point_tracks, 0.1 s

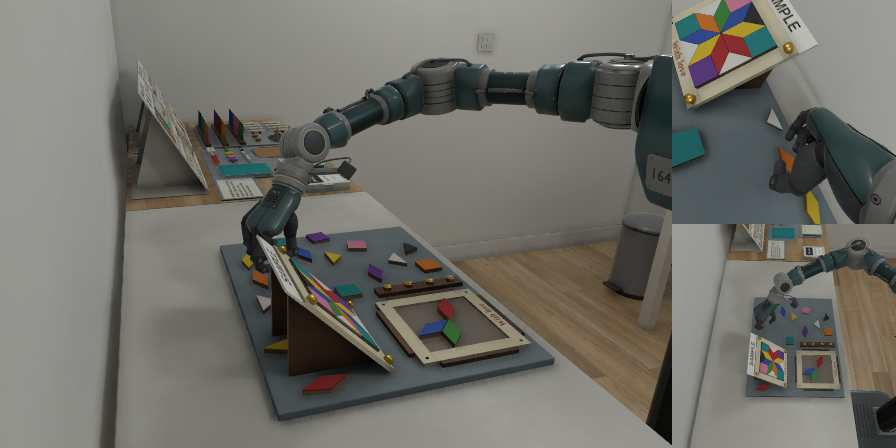R -102 77 949, -1 94 35, -54 28 -79, 19, tips 17 23 107, 17 71 108, 6 43 74, -10 40 66, -22 39 60. Base. Camera 1287, 2 -93 -37
0: (273.5, 201.1, 0.907)
1: (282.2, 263.9, 0.964)
2: (267.9, 271.9, 0.933)
3: (0.017, 0.023, 0.107)
4: (0.017, 0.071, 0.108)
5: (0.006, 0.043, 0.074)
6: (-0.010, 0.040, 0.066)
7: (-0.022, 0.039, 0.060)
base: (0.000, 0.000, 0.000)

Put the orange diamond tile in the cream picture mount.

0: (256.8, 204.1, 0.916)
1: (266.8, 266.1, 0.973)
2: (250.7, 273.7, 0.944)
3: (0.016, 0.023, 0.107)
4: (0.017, 0.070, 0.108)
7: (-0.021, 0.039, 0.060)
